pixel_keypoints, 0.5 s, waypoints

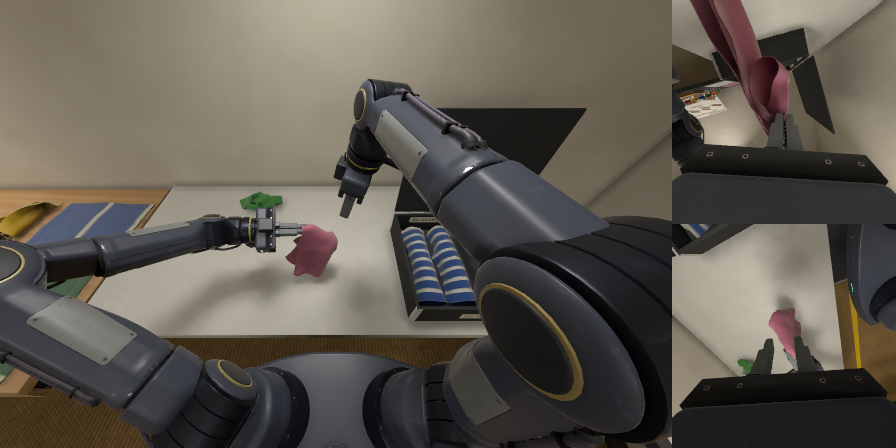R 26 -39 506, -20 60 78, -28 72 -63, 29. L -89 14 610, 97 -1 22, -9 -93 34, 2. Base. Head 0 49. Camera 686, 0 -66 -75

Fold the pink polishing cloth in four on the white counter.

R542407505522464495525487492 L409480440457488461458495461 B500499500 E499500
